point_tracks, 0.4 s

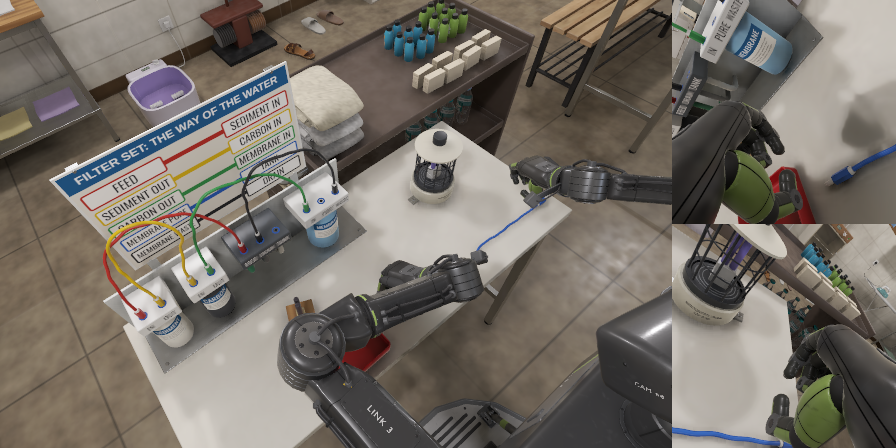R 453 -86 1039, 6 38 92, -36 -85 38, 8, tips 17 30 106, 18 64 108, 6 43 74, -10 40 66, -21 39 59. L 132 161 921, -14 69 71, 64 61 -46, 8, tips 18 -30 106, 18 -64 108, 6 -43 74, -10 -40 66, -22 -39 59. Base. Camera 947, -7 -57 -82
0: (536.9, 163.0, 0.929)
1: (521.2, 192.8, 1.034)
2: (515.2, 183.4, 1.045)
3: (0.017, 0.030, 0.106)
4: (0.018, 0.064, 0.108)
5: (0.006, 0.043, 0.074)
6: (-0.010, 0.040, 0.066)
7: (-0.021, 0.039, 0.059)
10: (410.0, 262.3, 0.836)
11: (399.8, 300.8, 0.915)
12: (390.7, 291.8, 0.928)
13: (0.018, -0.030, 0.106)
14: (0.018, -0.064, 0.108)
15: (0.006, -0.043, 0.074)
16: (-0.010, -0.040, 0.066)
17: (-0.022, -0.039, 0.059)
base: (0.000, 0.000, 0.000)

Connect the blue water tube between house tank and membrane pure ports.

0: (545.4, 170.6, 0.982)
1: (545.0, 192.6, 1.083)
2: (536.4, 185.3, 1.095)
4: (0.017, 0.064, 0.107)
7: (-0.021, 0.039, 0.060)
10: (425.1, 266.0, 0.877)
11: (407.1, 307.7, 0.940)
12: (398.3, 298.8, 0.954)
13: (0.017, -0.030, 0.106)
14: (0.017, -0.064, 0.108)
15: (0.006, -0.044, 0.074)
16: (-0.010, -0.041, 0.065)
17: (-0.021, -0.039, 0.059)
